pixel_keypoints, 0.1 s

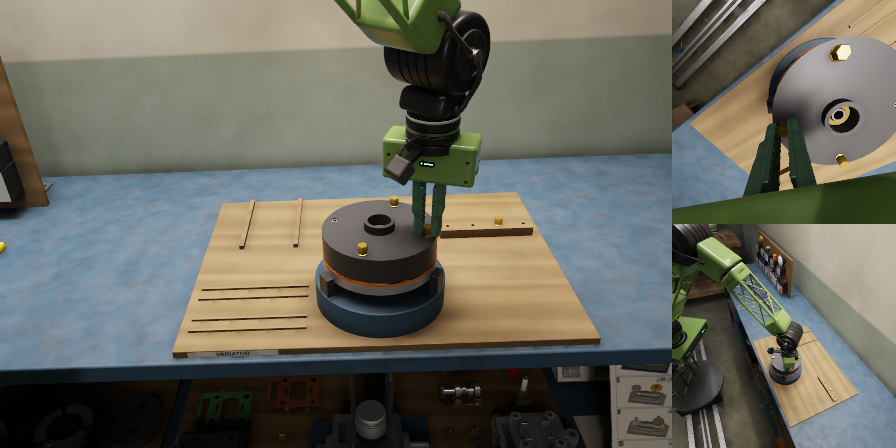R 120 14 765, 4 86 51, -94 -14 31, 11. Base. Camera 538, -4 -86 -51

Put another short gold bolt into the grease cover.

R594389500606521492574508507 B500500500
